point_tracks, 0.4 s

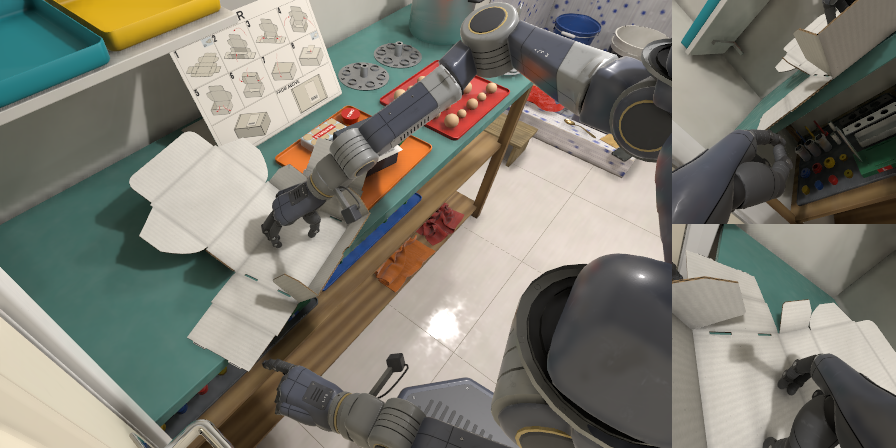R -87 26 901, -6 58 82, -97 16 -18, 56, tips 13 10 124, 24 81 125, 6 82 125, -10 41 65, -22 39 59. L -79 296 766, -40 43 81, 79 60 7, 0, tips 33 -78 94, 29 -110 122, 5 -40 64, -10 -37 59, -22 -37 54. Base. Camera 1544, 2 -65 -76
0: (291.8, 199.9, 0.803)
1: (311.3, 232.7, 0.908)
2: (274.9, 238.9, 0.894)
3: (0.013, 0.010, 0.124)
4: (0.024, 0.081, 0.125)
5: (0.006, 0.082, 0.125)
6: (-0.010, 0.041, 0.065)
7: (-0.022, 0.039, 0.059)
10: (314.4, 381.9, 0.669)
11: (294.6, 394.2, 0.767)
12: (285.5, 387.7, 0.766)
13: (0.033, -0.078, 0.094)
14: (0.029, -0.110, 0.122)
15: (0.005, -0.040, 0.064)
16: (-0.010, -0.037, 0.059)
17: (-0.022, -0.037, 0.054)
base: (0.000, 0.000, 0.000)

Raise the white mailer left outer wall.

0: (293.4, 202.5, 0.812)
1: (311.8, 234.9, 0.917)
2: (276.2, 240.9, 0.903)
3: (0.015, 0.012, 0.124)
4: (0.024, 0.082, 0.125)
6: (-0.010, 0.041, 0.064)
7: (-0.021, 0.039, 0.058)
10: (301.0, 366.2, 0.656)
11: (282.7, 380.9, 0.754)
12: (273.4, 374.1, 0.753)
13: (0.033, -0.079, 0.095)
14: (0.029, -0.111, 0.121)
17: (-0.021, -0.038, 0.054)
